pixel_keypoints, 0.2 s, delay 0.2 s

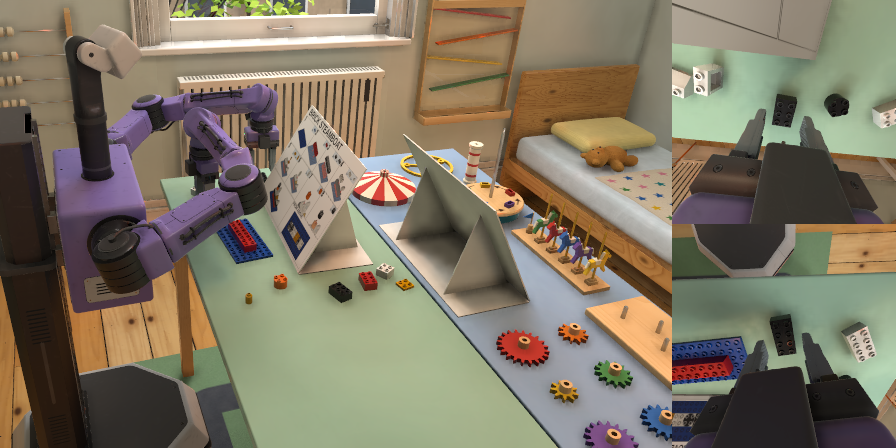R -351 -70 1775, -6 87 49, -50 -45 74, 50. L -221 -168 1963, -6 87 49, -95 10 -30, 50. Base. Camera 889, 6 -87 -50

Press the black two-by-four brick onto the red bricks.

R367415509374483509365467509 L425358500 B500500500
